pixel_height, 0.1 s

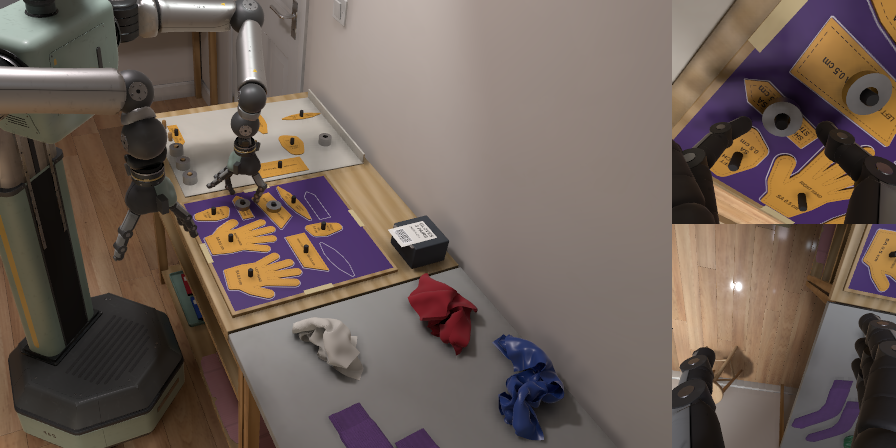R -275 858 962, -1 100 0, 75 0 66, 126, tips 0 -75 145, 23 74 147, 0 74 147, -23 74 147. L -157 1138 1496, -1 100 0, 93 1 -37, 59, tips 0 39 145, 23 -102 129, 0 -38 147, -23 -100 132. Base. Camera 1197, 6 63 77, 100 -10 0

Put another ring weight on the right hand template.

R153237339 L250182078501502499503t500502500i500500500m500499500r500496496 B500500500
